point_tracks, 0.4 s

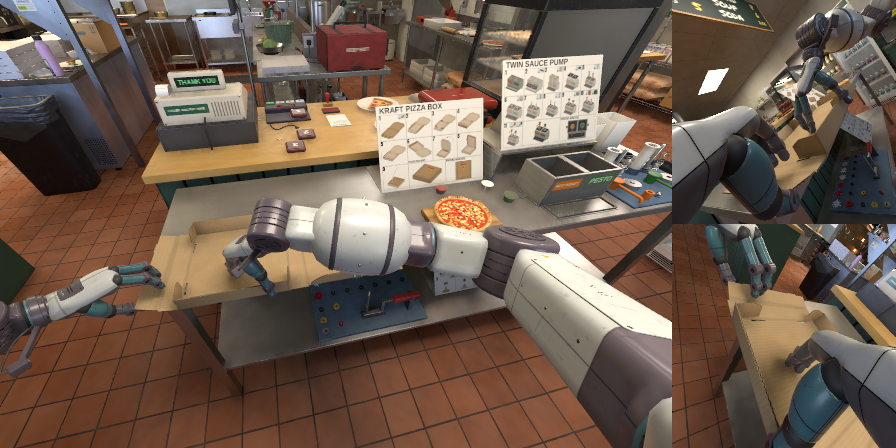R -214 143 713, 6 75 65, -82 -34 47, 119, tips 22 -10 152, 30 130 154, 6 131 155. L -457 171 675, 41 31 86, -56 83 -3, 45, tips 22 -24 153, 30 -90 155, 6 -90 154. Base. Head -11 42. Camera 612, 0 -74 -67
0: (238.1, 245.9, 0.634)
1: (271.0, 290.8, 0.681)
2: (234.2, 267.4, 0.745)
3: (0.022, -0.010, 0.152)
4: (0.030, 0.130, 0.154)
5: (0.006, 0.131, 0.155)
10: (89.1, 288.1, 0.571)
11: (138.9, 304.6, 0.673)
12: (154.6, 282.2, 0.676)
13: (0.022, -0.024, 0.153)
14: (0.030, -0.090, 0.155)
15: (0.006, -0.090, 0.154)
base: (0.000, 0.000, 0.000)
head: (-0.200, 0.740)

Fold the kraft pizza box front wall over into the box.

0: (238.8, 249.2, 0.648)
1: (270.5, 292.5, 0.690)
2: (238.2, 273.6, 0.754)
3: (0.022, -0.008, 0.153)
4: (0.030, 0.129, 0.153)
5: (0.007, 0.124, 0.157)
10: (95.9, 266.0, 0.596)
11: (142.5, 287.2, 0.695)
12: (158.5, 268.1, 0.695)
13: (0.021, -0.028, 0.153)
